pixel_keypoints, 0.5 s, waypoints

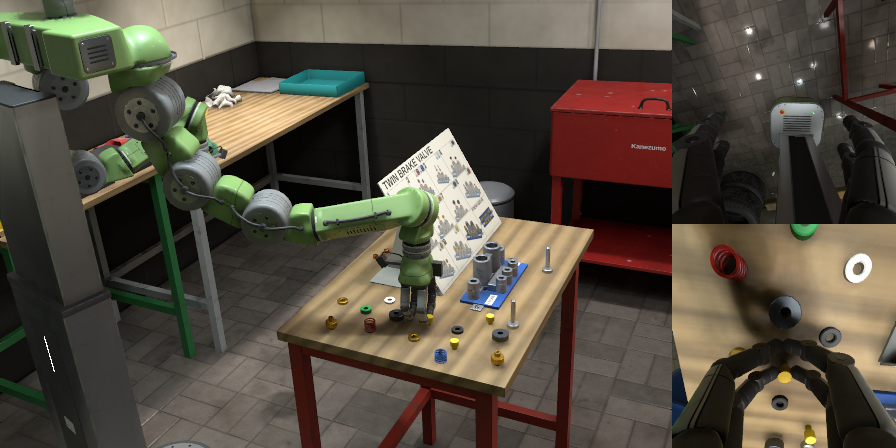R 181 197 1614, 8 91 41, 37 -41 84, 0, tips 19 -8 144, 18 6 143, -18 14 146, -18 -14 146. L -352 -54 2029, 8 91 41, 70 24 -67, 126, tips 18 74 147, 18 -74 147, -18 -74 147, -18 74 147. Base. Camera 882, -9 -91 -41

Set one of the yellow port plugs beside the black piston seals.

R580563500580642494585628506t500488503i500514504m500506501r500494501 L364407500387478500356461500 B500500500
